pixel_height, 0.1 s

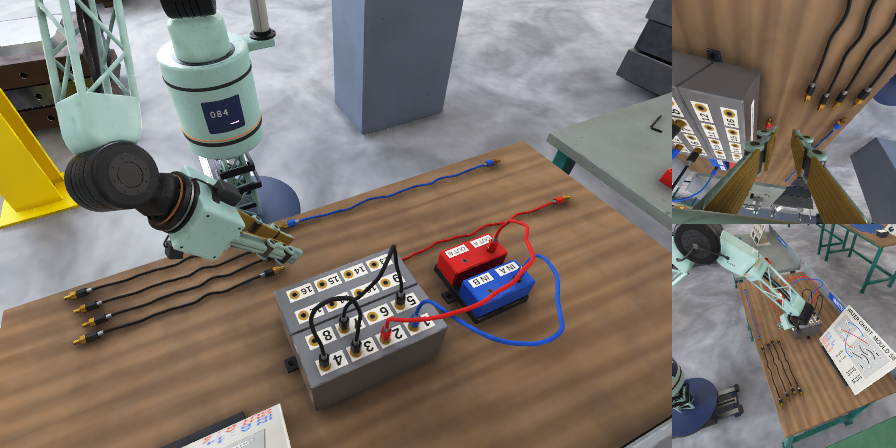R -117 592 489, 53 79 30, -49 0 87, 29. Base. Camera 721, -2 73 68, 100 3 0

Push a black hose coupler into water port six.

R255258106510506482500 B500500500
